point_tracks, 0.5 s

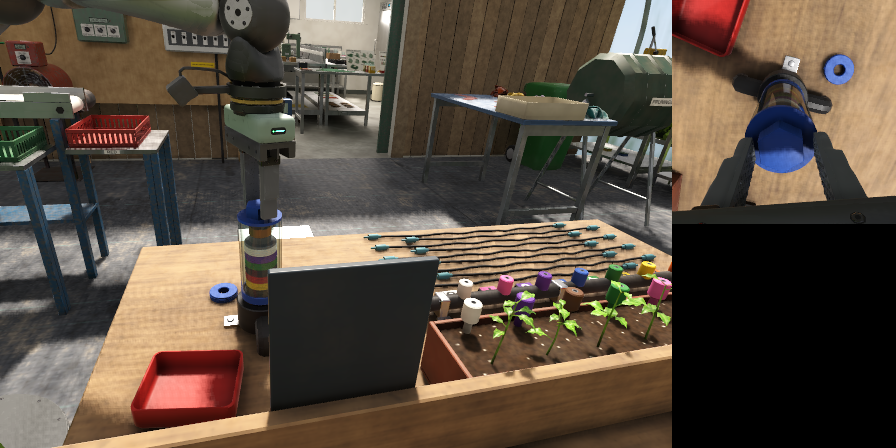R -103 -29 528, -6 91 42, -56 -38 74, 46. Camera 397, 6 -90 -42
0: (256.5, 109.7, 0.478)
1: (269.4, 209.7, 0.504)
2: (248.9, 193.4, 0.552)

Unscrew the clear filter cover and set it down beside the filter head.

0: (256.2, 109.7, 0.478)
1: (263.2, 205.0, 0.517)
2: (254.1, 197.6, 0.539)
